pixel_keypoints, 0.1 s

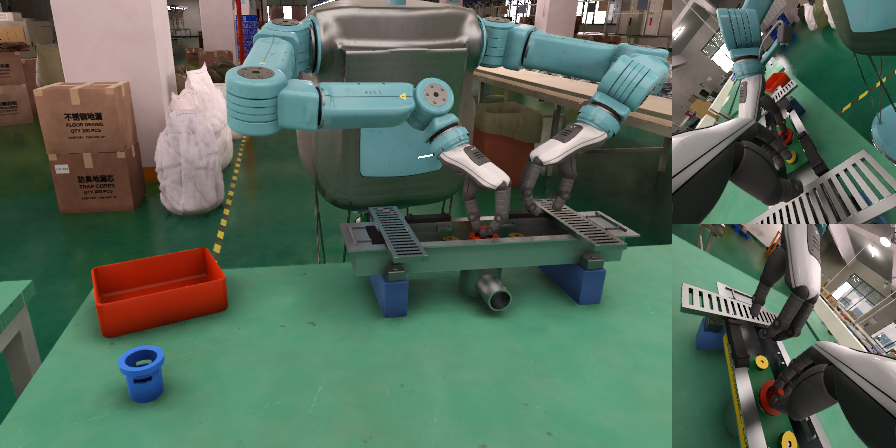R 244 5 865, 5 94 33, 69 21 -69, 4, tips 15 37 124, 21 57 125, 5 54 125. L 350 -33 876, 0 93 36, 97 -9 23, 31, tips 15 -24 125, 22 -70 125, 4 -70 125. Base. Camera 438, -1 -93 -36

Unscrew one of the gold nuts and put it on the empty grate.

R651369487643477486653480490t501505499i500496499m500499499 L718363500721467501692471500t500500500i500500500m500500500
